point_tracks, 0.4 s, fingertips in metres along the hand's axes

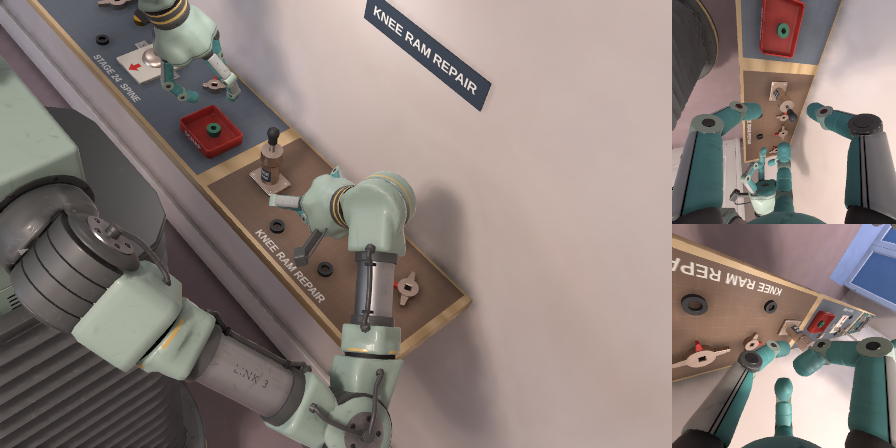R -54 -26 1132, -47 -2 88, -33 -92 -19, 9, tips 0 0 146, 16 10 109, -16 9 109. L -192 -220 1131, 26 49 83, 16 -87 46, 59, tips 0 38 146, 32 -19 146, -33 -19 147. Base. Camera 1814, 12 -61 -79
0: (336.5, 206.1, 1.026)
1: (304.0, 215.0, 1.135)
2: (297.7, 197.7, 1.130)
3 thumb: (0.000, 0.000, 0.146)
4 index: (0.016, 0.010, 0.109)
5 middle: (-0.016, 0.009, 0.109)
10: (179.8, 29.2, 1.031)
11: (219.0, 64.1, 1.149)
12: (207.0, 103.5, 1.113)
13 thumb: (0.000, 0.038, 0.146)
14 index: (0.032, -0.019, 0.146)
15 middle: (-0.033, -0.019, 0.147)
base: (0.000, 0.000, 0.000)

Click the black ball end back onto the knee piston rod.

done
